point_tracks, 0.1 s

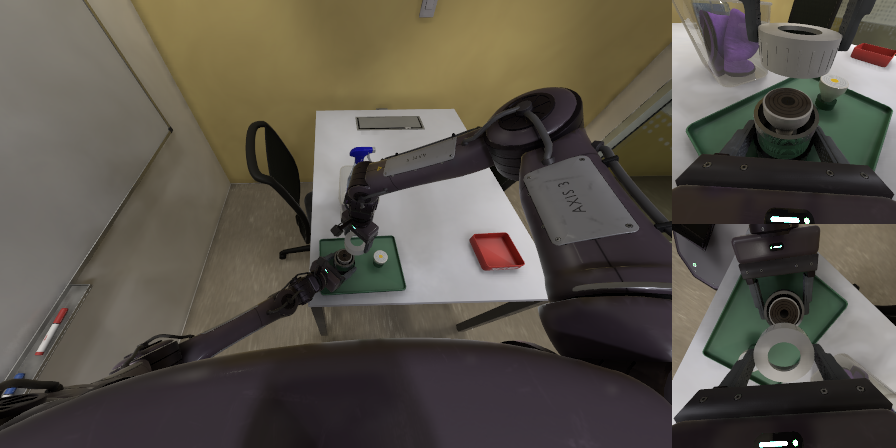R 69 55 748, 0 56 83, -68 -60 41, 80. L 30 140 818, 64 -29 71, 70 59 -40, 79. Base. Head -5 56. Camera 785, 0 -56 -83
0: (359.1, 218.8, 0.649)
1: (366.9, 249.4, 0.728)
2: (345.3, 230.3, 0.769)
10: (320.6, 276.3, 0.733)
11: (353.2, 270.4, 0.799)
12: (333.8, 252.5, 0.838)
base: (0.000, 0.000, 0.000)
head: (-0.081, 0.971)

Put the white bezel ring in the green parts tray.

0: (362.3, 216.4, 0.653)
1: (366.5, 246.7, 0.732)
2: (351.1, 228.6, 0.772)
10: (320.7, 276.2, 0.733)
11: (351.9, 269.0, 0.801)
12: (335.1, 253.7, 0.835)
head: (-0.083, 0.971)
